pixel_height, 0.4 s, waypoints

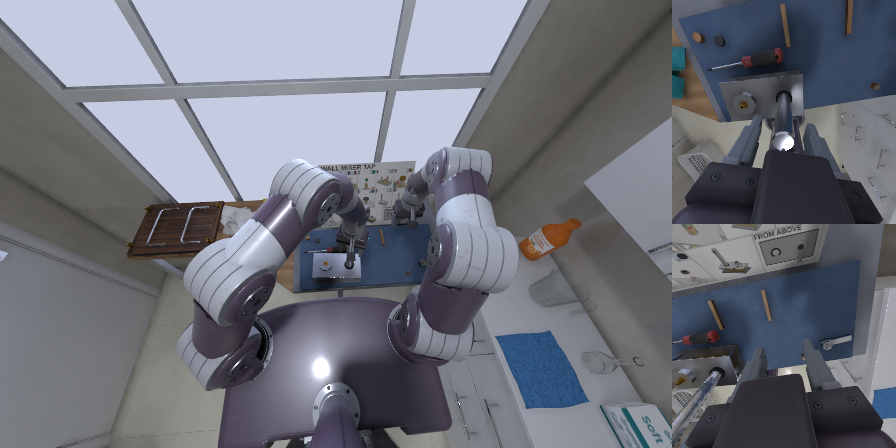R 254 730 467, 0 100 1, 100 0 7, 52. L 53 717 348, 0 100 -1, 96 -1 -30, 59. Base. Camera 930, 0 84 54, 100 0 0

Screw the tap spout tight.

R401222201500501501500 L350249214500500500459 B500500500
